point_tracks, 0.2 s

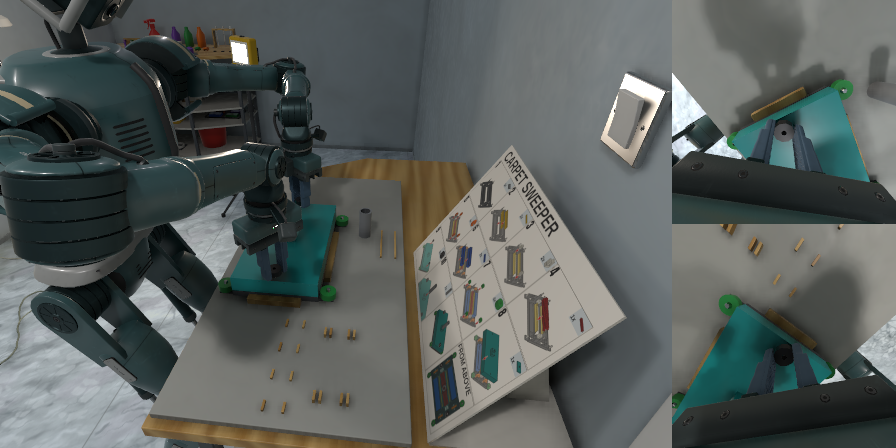R -113 82 717, 1 83 56, -73 39 -56, 24. L -83 -58 927, 1 83 55, 67 41 -62, 25. Base. Camera 543, 0 -83 -55
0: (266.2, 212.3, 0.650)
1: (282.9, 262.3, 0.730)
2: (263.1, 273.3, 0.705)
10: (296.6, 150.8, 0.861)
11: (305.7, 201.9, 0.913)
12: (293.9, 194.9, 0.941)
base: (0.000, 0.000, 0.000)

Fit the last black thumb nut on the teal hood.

0: (266.6, 212.5, 0.651)
1: (278.5, 266.5, 0.722)
2: (267.9, 269.4, 0.715)
10: (296.6, 151.6, 0.862)
11: (300.7, 201.1, 0.921)
12: (298.8, 197.0, 0.936)
